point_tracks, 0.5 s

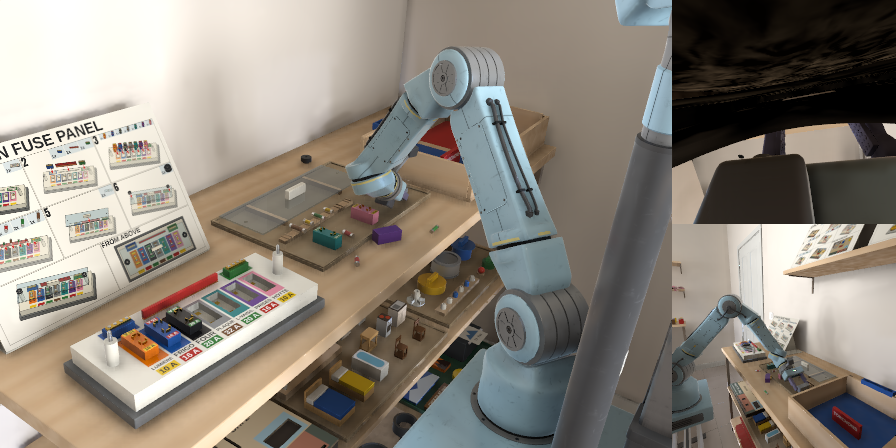R 150 -66 1541, 42 19 89, -84 -29 46, 55. Base. Camera 677, 5 -88 -47
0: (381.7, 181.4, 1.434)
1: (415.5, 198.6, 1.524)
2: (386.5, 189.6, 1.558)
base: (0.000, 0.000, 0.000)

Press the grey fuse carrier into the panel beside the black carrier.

0: (373.7, 163.8, 1.375)
1: (404.7, 189.4, 1.464)
2: (378.7, 181.4, 1.495)
